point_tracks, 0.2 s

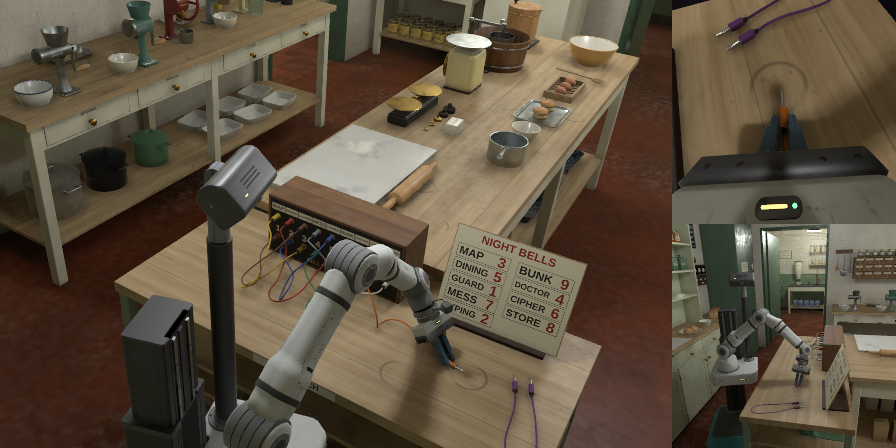R 296 359 1848, 41 91 4, -71 35 -62, 12. Base. Camera 1297, 6 -84 -54
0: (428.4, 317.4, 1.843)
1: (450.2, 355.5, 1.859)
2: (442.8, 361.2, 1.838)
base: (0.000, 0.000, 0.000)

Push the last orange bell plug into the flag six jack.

0: (428.6, 317.6, 1.843)
1: (448.9, 356.9, 1.854)
2: (444.3, 360.4, 1.842)
